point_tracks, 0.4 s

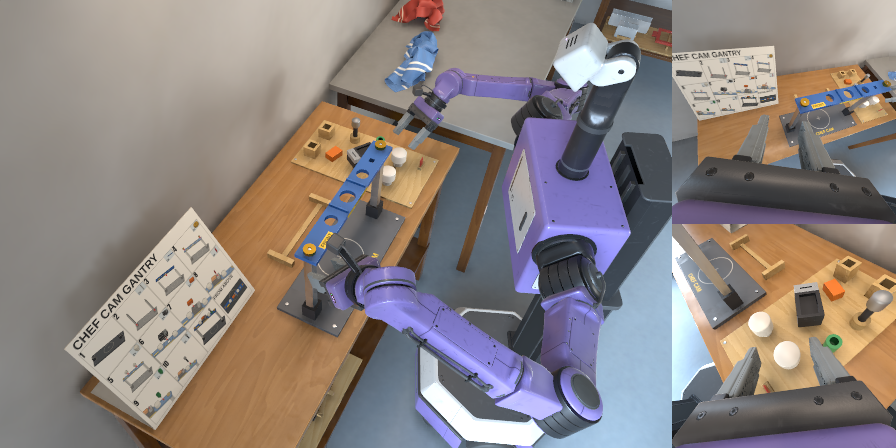R 214 -265 1755, -62 73 29, -54 -66 53, 68. L -17 89 1038, -47 -7 88, 80 -46 39, 42. Camera 1269, 1 -63 -78
0: (430.5, 105.8, 1.721)
1: (413.3, 145.2, 1.732)
2: (396.0, 128.5, 1.779)
10: (359.2, 283.1, 0.932)
11: (339.2, 263.7, 1.050)
12: (311.6, 280.8, 1.026)

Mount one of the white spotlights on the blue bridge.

0: (423.7, 119.0, 1.748)
1: (406.8, 157.7, 1.760)
2: (390.0, 140.9, 1.806)
10: (359.1, 283.1, 0.933)
11: (339.1, 263.7, 1.050)
12: (311.5, 280.8, 1.026)
